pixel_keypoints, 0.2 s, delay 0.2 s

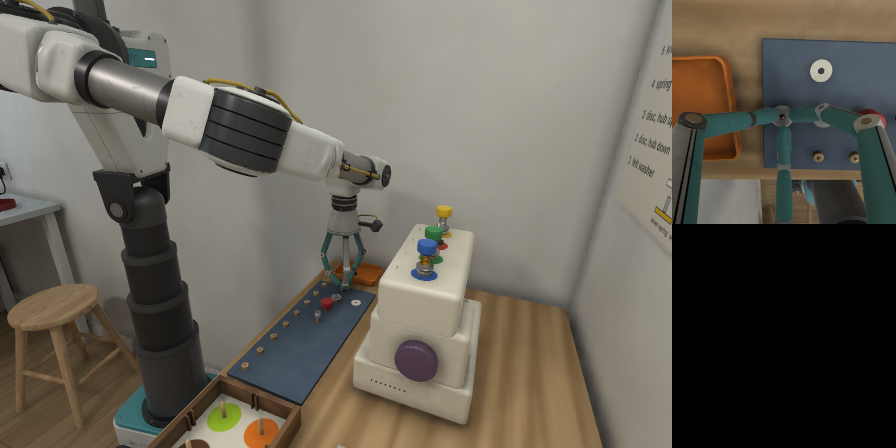R 18 151 903, -1 93 36, -81 21 -55, 13, tips 0 -14 198, 11 7 198, -11 6 199. Base. Camera 500, 1 -93 -36

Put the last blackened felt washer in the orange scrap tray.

R507522500513583503499591496t500495502i506503501m495504501 B500500500
